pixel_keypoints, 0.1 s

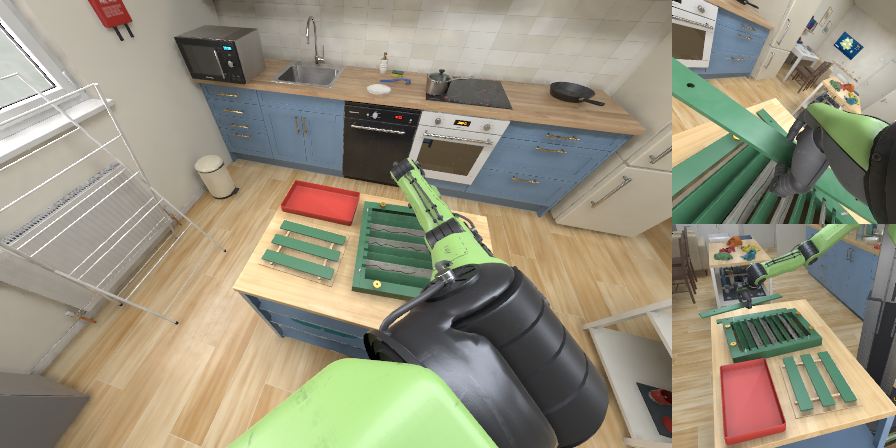R 328 -65 858, 7 61 79, 99 -12 1, 22, tips 17 22 106, 17 71 108, 7 45 62, -10 43 55. Base. Head -35 52. Camera 802, 0 -62 -79

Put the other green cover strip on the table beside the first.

R592438498581474499587472498t501505499i501493497m500499501r500500500 B500500438 E500500
